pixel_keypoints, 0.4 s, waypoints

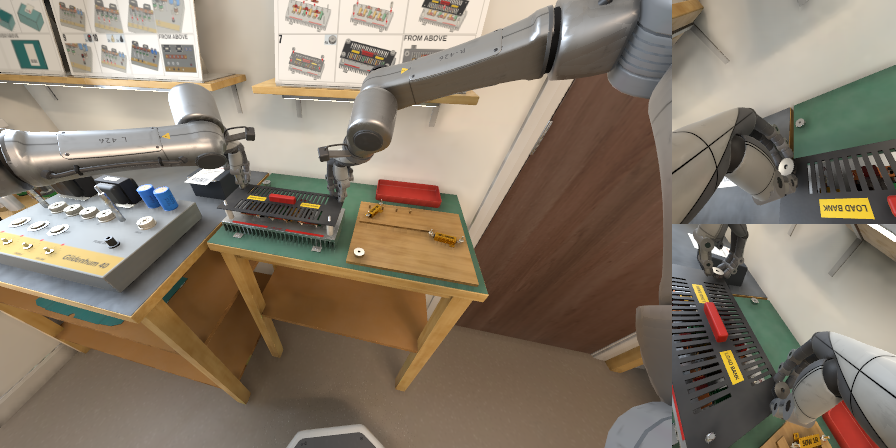R 7 -77 584, -1 76 65, -34 -61 71, 22, tips 16 33 134, 26 71 136, 7 72 134, -11 44 63. L -262 -120 630, -1 76 65, 18 64 -75, 21, tips 16 -34 134, 26 -71 135, 6 -72 135, -11 -45 62. Base. Head -5 41. Camera 420, 0 -76 -65

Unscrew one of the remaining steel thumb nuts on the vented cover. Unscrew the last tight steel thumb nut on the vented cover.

R501386499495460498506447501t500497500i500503500m500504500r500500501 L392371500398440501413430499t500503501i500497500m500497500r500500500 B500500500
